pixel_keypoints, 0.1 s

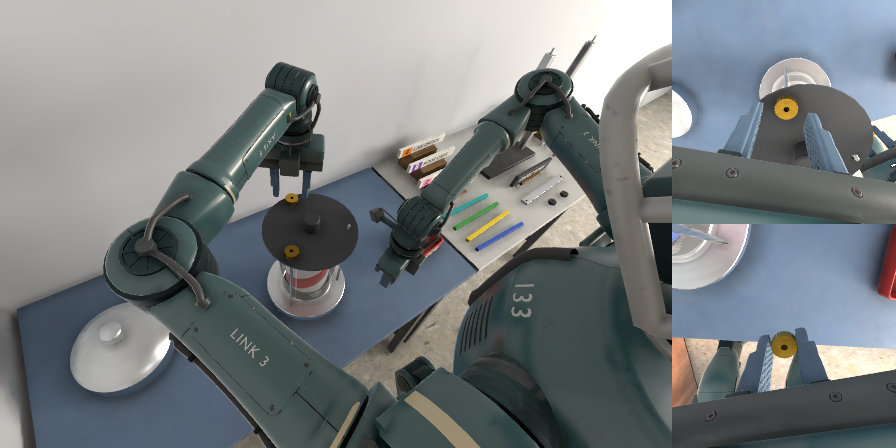R 119 118 735, -12 62 78, 62 -56 55, 25. L -88 -66 640, -11 62 77, 99 6 10, 44. Base. Camera 766, 11 -63 -77

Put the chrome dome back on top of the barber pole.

R572506435552567444559548443 L444366461465445473424446461
